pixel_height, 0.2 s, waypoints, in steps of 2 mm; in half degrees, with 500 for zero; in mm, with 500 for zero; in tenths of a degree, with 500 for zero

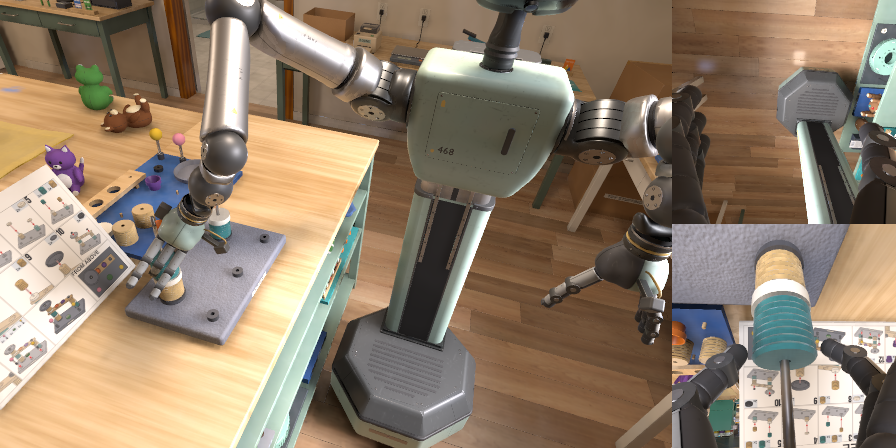R -320 622 628, -53 84 5, -11 -2 -99, 62, tips 0 -41 145, 23 100 132, 0 39 146, -23 99 133. L 473 523 445, 0 100 0, -95 0 31, 126, tips 0 76 145, 23 -74 147, 0 -74 147, -23 -74 147. Base. Camera 1611, 4 63 78, 100 -7 0

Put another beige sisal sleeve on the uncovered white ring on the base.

R163256495500500500501t500499500i500503497m500500500r500502498 L597312544500500500500 B500500500
